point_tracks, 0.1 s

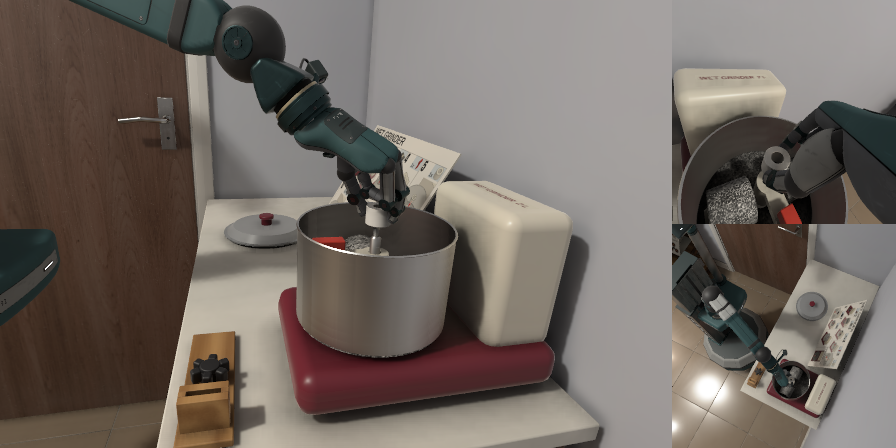R 52 -17 510, 22 76 61, 80 22 -56, 14, tips 15 26 124, 15 66 125, 7 44 66. Base. Camera 1149, 4 -94 -33
0: (359.1, 121.1, 0.437)
1: (365.3, 206.5, 0.520)
2: (388.6, 212.1, 0.501)
3: (0.015, 0.026, 0.124)
4: (0.015, 0.066, 0.125)
5: (0.007, 0.044, 0.066)
base: (0.000, 0.000, 0.000)

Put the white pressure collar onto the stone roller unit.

0: (357.0, 140.5, 0.442)
1: (368.3, 223.0, 0.522)
2: (381.8, 226.5, 0.510)
3: (0.015, 0.032, 0.123)
4: (0.015, 0.060, 0.124)
5: (0.007, 0.044, 0.064)
